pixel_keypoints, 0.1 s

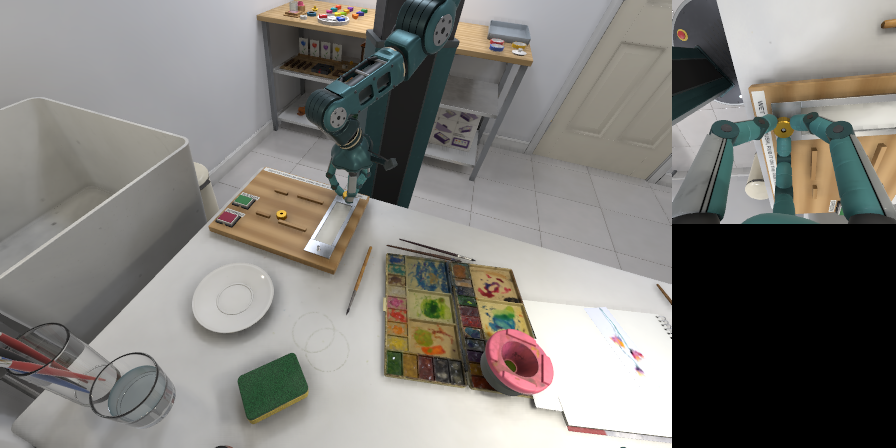R 30 -77 766, -5 69 72, -83 37 -42, 19, tips 0 -18 152, 15 9 151, -15 9 151. Base. Camera 539, 5 -69 -72

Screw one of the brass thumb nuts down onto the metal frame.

R515391500516452491506453509t500515492i482490490m519490489
